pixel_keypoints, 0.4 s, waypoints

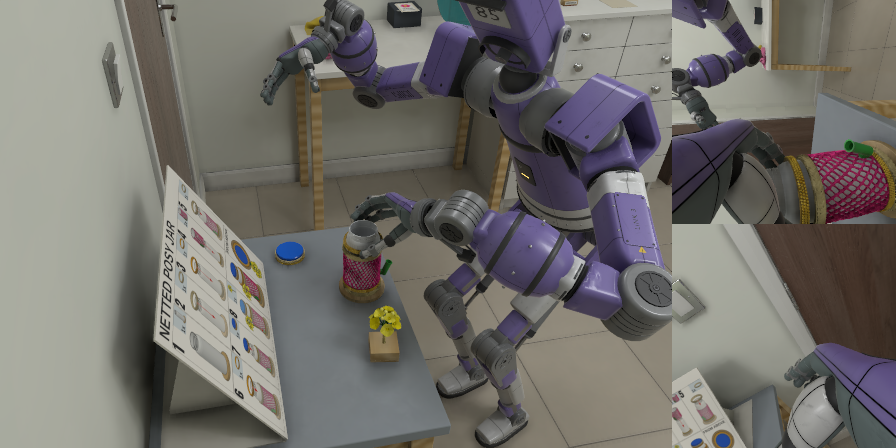R -99 -287 1249, -7 92 -37, -95 5 32, 96, tips 15 -12 123, 21 106 124, 4 106 125, -13 107 122. L 54 24 1089, -79 47 39, 1 65 -76, 71, tips 16 -3 124, 21 -90 125, 4 -88 125, -13 -83 122. Camera 1588, 0 -80 -60

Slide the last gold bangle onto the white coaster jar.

R459234500 L581476505529548502527497506t500503500i500499500m500497500r500497500
